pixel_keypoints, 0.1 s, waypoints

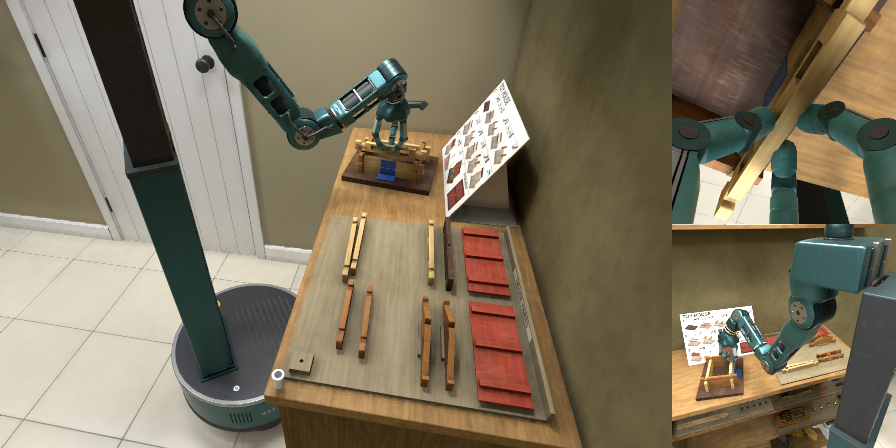R 164 -237 1226, 0 79 62, -32 58 -74, 17, tips 0 -15 152, 15 9 153, -15 9 153. Base. Camera 704, 0 -78 -62

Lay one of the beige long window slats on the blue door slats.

R555330505553384500551388509t500509495i495497498m505497498 B500500500
